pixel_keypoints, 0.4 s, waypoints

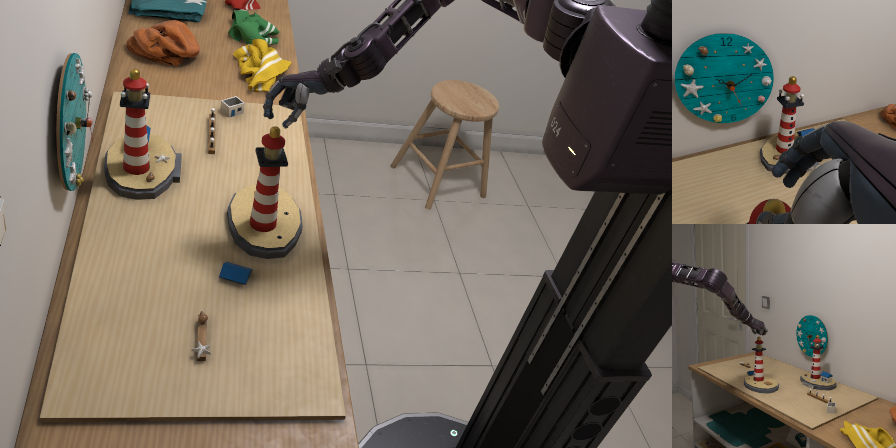R -111 -205 1340, -48 86 15, -78 -50 38, 30, tips 12 18 104, 20 60 105, 5 60 105, -8 33 56, -17 33 50. Base. Camera 1032, 17 -75 -64

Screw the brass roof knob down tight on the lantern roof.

R471257500450347501433333499t500500500i500500500m500499500r500500500l500500499 B500500500
